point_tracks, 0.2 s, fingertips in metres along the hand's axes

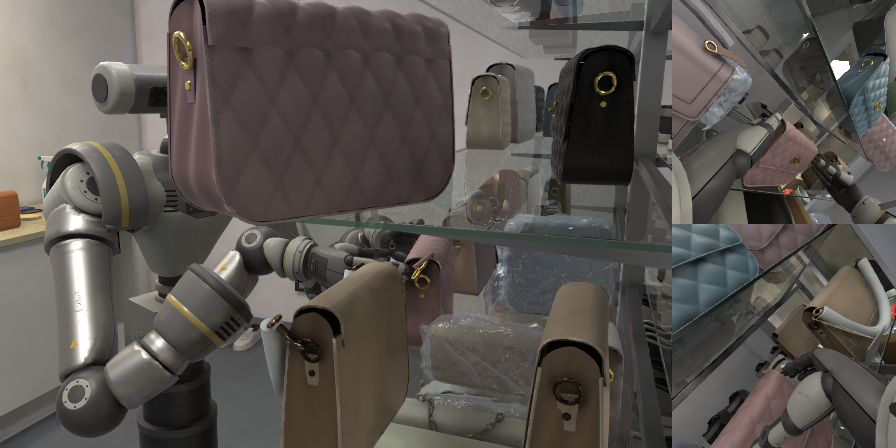R 77 54 855, 98 3 18, 17 23 -96, 81, tips 13 -11 103, 18 81 107, 4 85 106, -11 89 102, -24 88 86. L 87 38 1043, -48 18 -86, -88 -1 48, 20, tips 47 -87 63, 23 -120 81, 4 -120 94, -15 -122 82, -34 -104 71. Camera 339, 0 -98 -19
0: (304.8, 260.8, 0.834)
1: (382.3, 252.1, 0.903)
2: (400.9, 273.2, 0.807)
3 thumb: (0.013, -0.011, 0.103)
4 index: (0.018, 0.081, 0.107)
5 middle: (0.004, 0.085, 0.106)
6 ring: (-0.011, 0.089, 0.102)
7 little: (-0.024, 0.088, 0.086)
10: (412.7, 232.2, 1.146)
11: (375.6, 245.5, 1.053)
12: (397.6, 246.0, 1.033)
13 thumb: (0.047, -0.087, 0.063)
14 index: (0.023, -0.120, 0.081)
15 middle: (0.004, -0.120, 0.094)
16 ring: (-0.015, -0.122, 0.082)
17 little: (-0.034, -0.104, 0.071)

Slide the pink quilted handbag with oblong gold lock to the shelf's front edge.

0: (288.2, 265.3, 0.815)
1: (364.1, 253.7, 0.892)
2: (387.0, 274.9, 0.798)
3 thumb: (0.013, -0.010, 0.103)
4 index: (0.018, 0.086, 0.105)
5 middle: (0.003, 0.089, 0.105)
10: (414.9, 230.6, 1.164)
11: (375.6, 243.0, 1.075)
12: (396.9, 243.8, 1.053)
13 thumb: (0.047, -0.087, 0.062)
14 index: (0.022, -0.120, 0.081)
15 middle: (0.003, -0.123, 0.092)
16 ring: (-0.015, -0.121, 0.082)
